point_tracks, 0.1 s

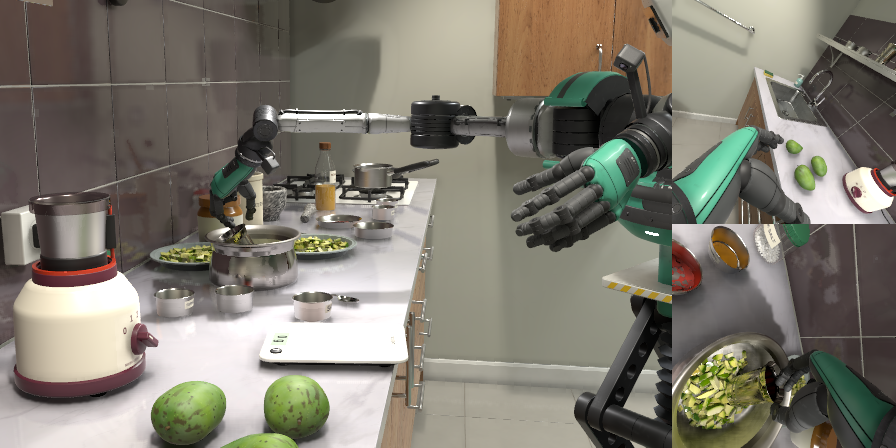R -201 -13 1591, 16 73 67, -95 30 -11, 24, tips 15 28 125, 24 66 125, 6 66 125, -10 40 66, -22 39 60. L 217 -25 882, -86 38 34, 21 -33 92, 96, tips 15 12 123, 21 -106 124, 4 -106 125, -13 -107 122, -28 -104 102. Camera 1318, 0 -98 -19
0: (223.7, 172.2, 1.511)
1: (248.4, 213.4, 1.593)
2: (228.3, 219.8, 1.588)
3: (0.015, 0.028, 0.125)
4: (0.024, 0.066, 0.125)
5: (0.006, 0.066, 0.125)
6: (-0.010, 0.040, 0.066)
7: (-0.022, 0.039, 0.060)
10: (625.2, 158.5, 0.842)
11: (521.8, 186.7, 0.936)
12: (523.4, 217.4, 0.829)
13: (0.015, 0.012, 0.123)
14: (0.021, -0.106, 0.124)
15: (0.004, -0.106, 0.125)
16: (-0.013, -0.107, 0.122)
17: (-0.028, -0.104, 0.102)

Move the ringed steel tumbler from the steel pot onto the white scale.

0: (228.7, 179.7, 1.515)
1: (250.0, 221.6, 1.596)
2: (235.6, 226.0, 1.593)
3: (0.015, 0.040, 0.121)
4: (0.023, 0.060, 0.123)
5: (0.006, 0.061, 0.123)
6: (-0.010, 0.041, 0.064)
7: (-0.021, 0.039, 0.058)
10: (625.3, 158.4, 0.842)
11: (521.9, 186.6, 0.936)
12: (523.4, 217.3, 0.829)
